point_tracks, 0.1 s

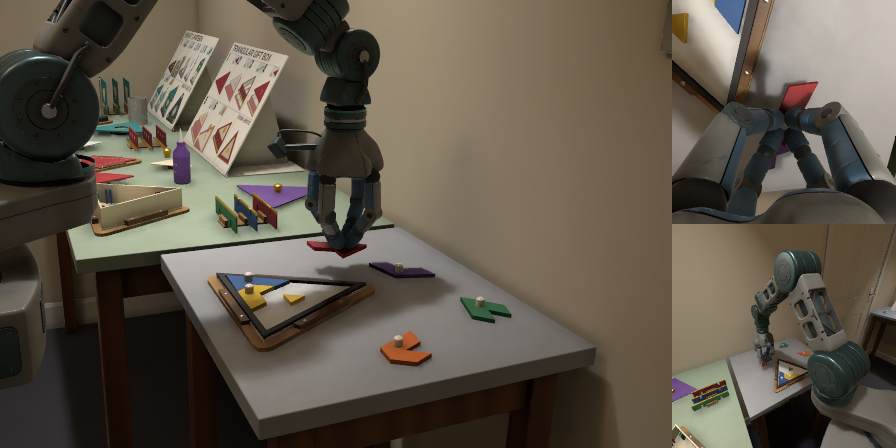R 10 16 1073, -2 95 31, 50 -26 83, 7, tips 0 -13 157, 13 0 158, 0 13 158, -13 0 158. Base. Camera 402, 3 -95 -30
0: (343.4, 154.0, 1.035)
1: (337.0, 236.2, 1.062)
2: (346.0, 231.2, 1.084)
3: (0.000, -0.013, 0.157)
4: (0.013, 0.000, 0.158)
5: (0.000, 0.013, 0.158)
6: (-0.013, 0.000, 0.158)
base: (0.000, 0.000, 0.000)

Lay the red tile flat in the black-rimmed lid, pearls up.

0: (334.5, 165.8, 0.978)
1: (328.7, 251.9, 1.006)
2: (335.8, 247.8, 1.023)
3: (0.000, -0.008, 0.155)
4: (0.006, 0.000, 0.154)
5: (0.000, 0.006, 0.154)
6: (-0.007, 0.000, 0.154)
